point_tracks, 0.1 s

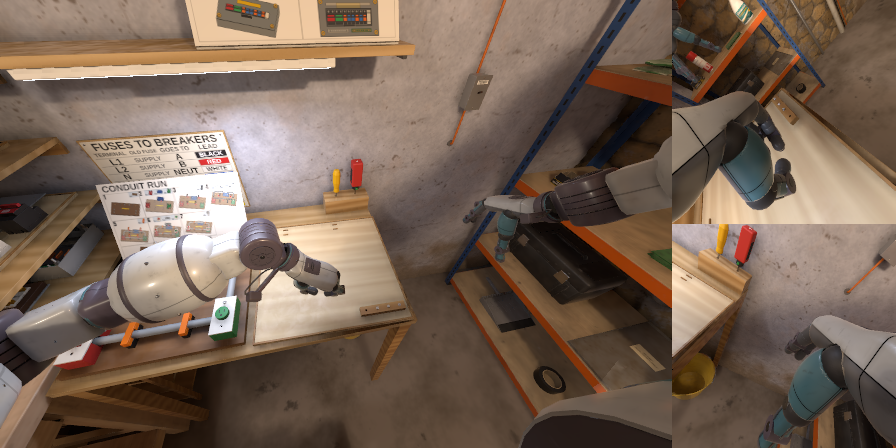R 416 33 629, 0 71 71, -14 -70 70, 119, tips 21 -14 152, 30 130 154, 6 130 155. L -41 191 626, 0 58 82, -100 -4 3, 4, tips 24 -40 133, 26 -76 135, 9 -54 92. Base. Head -8 45. Camera 1528, 0 -71 -71
0: (506.1, 201.4, 0.544)
1: (499.2, 254.3, 0.580)
2: (469.3, 217.7, 0.678)
3: (0.021, -0.014, 0.152)
4: (0.030, 0.130, 0.154)
5: (0.006, 0.130, 0.155)
10: (317.3, 274.4, 0.528)
11: (315.8, 291.0, 0.626)
12: (324.5, 291.4, 0.626)
13: (0.024, -0.040, 0.133)
14: (0.026, -0.076, 0.135)
15: (0.009, -0.054, 0.092)
base: (0.000, 0.000, 0.000)
head: (-0.136, 0.784)

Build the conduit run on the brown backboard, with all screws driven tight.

0: (506.3, 201.4, 0.544)
1: (499.3, 254.3, 0.580)
2: (469.4, 217.6, 0.678)
10: (341.6, 274.9, 0.530)
11: (337.5, 290.2, 0.631)
12: (346.2, 291.6, 0.628)
15: (0.009, -0.054, 0.093)
